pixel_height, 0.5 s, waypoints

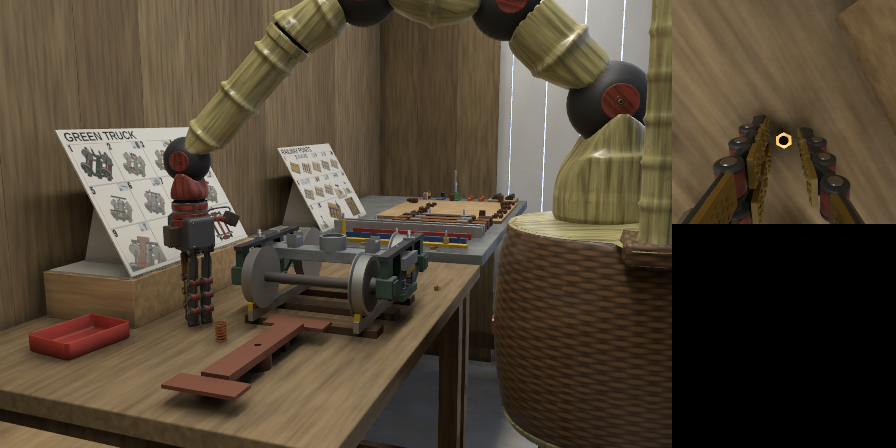R -262 340 1125, 0 100 0, -62 0 78, 24. Base. Camera 364, 0 16 99, 100 1 0

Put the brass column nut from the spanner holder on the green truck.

R194311023500500500481 B500500500
